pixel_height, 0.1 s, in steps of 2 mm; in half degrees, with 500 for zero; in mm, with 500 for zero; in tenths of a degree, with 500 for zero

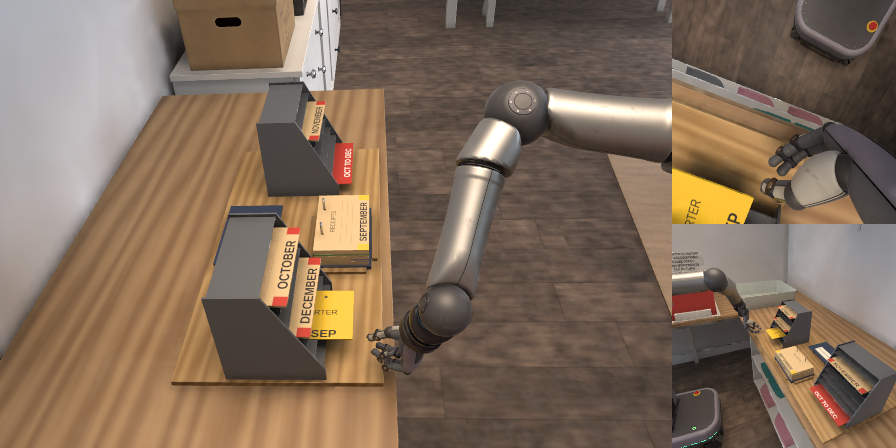R 24 735 579, -75 43 50, 37 90 -23, 12, tips 13 27 105, 20 52 106, 5 52 106, -8 34 55. Base. Camera 1561, -4 64 77, 100 6 0

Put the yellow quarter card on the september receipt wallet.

R371346413500517502499t500500500i500500500m500500500r500500501 B500500500
